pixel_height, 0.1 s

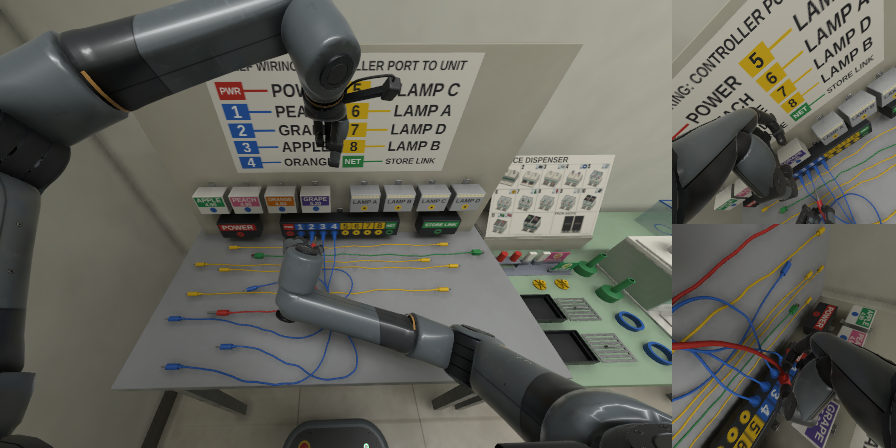R -66 496 406, 47 51 72, -88 32 34, 2, tips 15 32 107, 25 57 110, 6 45 63, -14 43 56. L -2 231 432, 0 100 0, 3 0 -100, 15, tips 17 -24 108, 26 -68 109, 6 -44 75, -13 -41 67. Base. Camera 616, 0 70 71, 100 0 0

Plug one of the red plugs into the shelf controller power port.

R295251094496486497498t505518492i499481485m500500500r500500500 L334158386500500500501t499500500i500500500m500500499r500500500 B500500500
